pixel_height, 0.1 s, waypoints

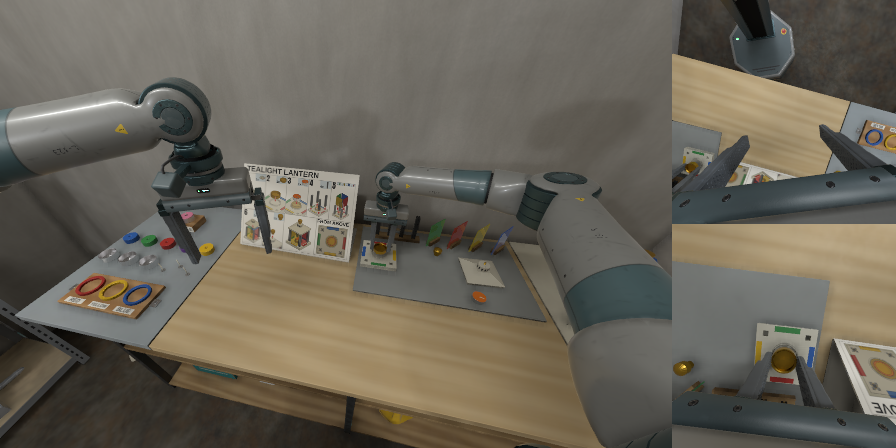R 153 553 578, 0 100 0, -97 0 22, 45. L -208 331 333, 0 100 0, -98 0 -21, 128. Base. Camera 613, 0 62 78, 100 0 0

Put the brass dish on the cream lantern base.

R379248045500500500490 L232250282500500500500 B500500500
